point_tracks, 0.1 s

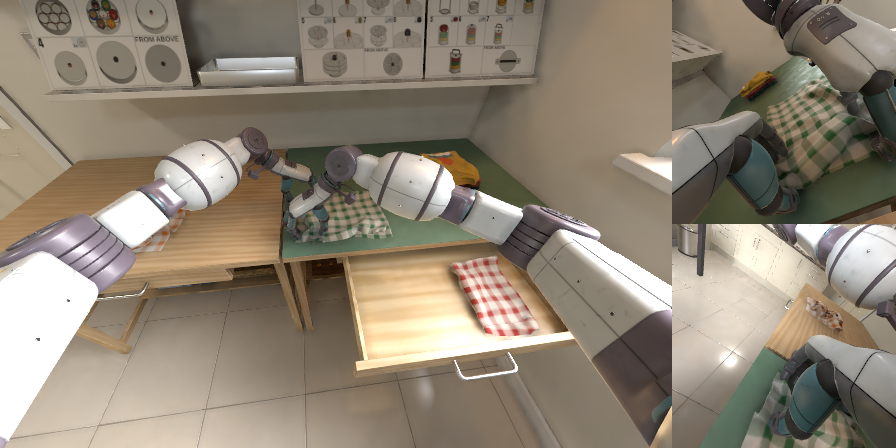R -84 25 705, 2 70 72, -99 9 -6, 55, tips 21 20 153, 30 96 155, 6 96 154. L -118 -89 814, 8 68 73, -97 22 -9, 56, tips 21 -20 153, 30 -96 154, 6 -96 155. Base. Head -9 46. Camera 1323, 0 -70 -72
0: (303.6, 201.9, 0.619)
1: (320.3, 229.9, 0.707)
2: (296.3, 232.2, 0.702)
3: (0.021, 0.020, 0.153)
4: (0.030, 0.096, 0.155)
5: (0.006, 0.096, 0.154)
10: (295.5, 170.4, 0.726)
11: (292.2, 200.6, 0.810)
12: (312.8, 196.3, 0.817)
13: (0.021, -0.020, 0.153)
14: (0.030, -0.096, 0.154)
15: (0.006, -0.096, 0.155)
base: (0.000, 0.000, 0.000)
head: (-0.150, 0.799)

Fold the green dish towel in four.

0: (304.3, 202.9, 0.623)
1: (318.1, 230.9, 0.710)
2: (300.4, 232.7, 0.707)
3: (0.022, 0.037, 0.151)
4: (0.030, 0.086, 0.153)
5: (0.006, 0.092, 0.153)
10: (296.3, 171.5, 0.730)
11: (295.3, 201.1, 0.815)
12: (311.5, 197.6, 0.820)
13: (0.022, -0.033, 0.152)
14: (0.030, -0.088, 0.153)
15: (0.006, -0.092, 0.154)
head: (-0.152, 0.799)
